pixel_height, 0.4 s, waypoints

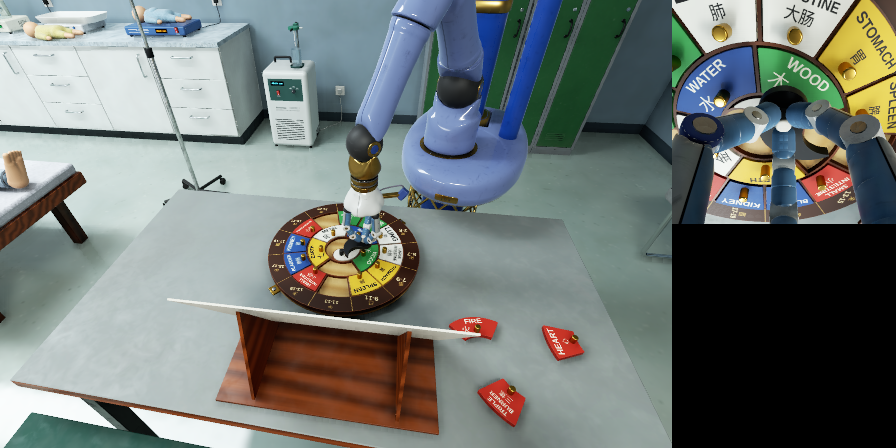R 50 581 627, 2 100 -1, -38 0 -92, 7, tips 0 -11 146, 9 5 146, -11 6 146. Base. Camera 659, -2 65 76, 100 3 0

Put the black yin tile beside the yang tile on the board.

R344229066500485501493t500507496i490494494m511493493 B500500500
